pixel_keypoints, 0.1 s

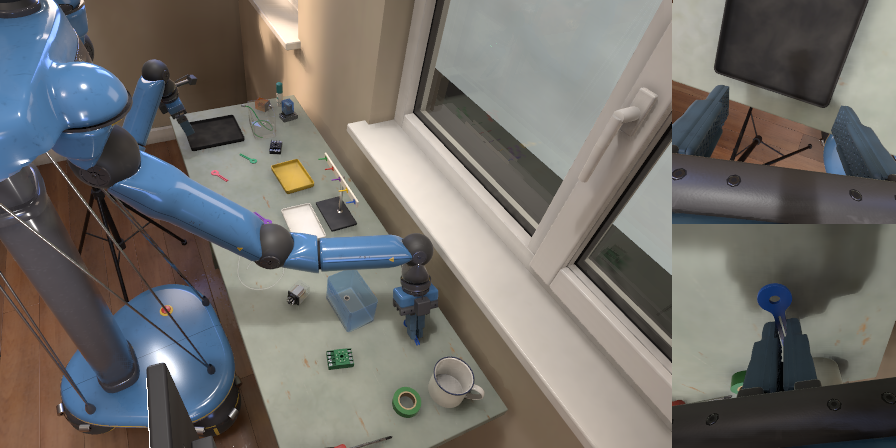R 191 261 1109, 6 91 41, 96 -17 24, 8. L -513 -348 1543, 7 43 90, 48 78 -41, 94. Base. Camera 1007, 6 -69 -72

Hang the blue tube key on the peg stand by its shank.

R571579475568644478575640479 L334309500
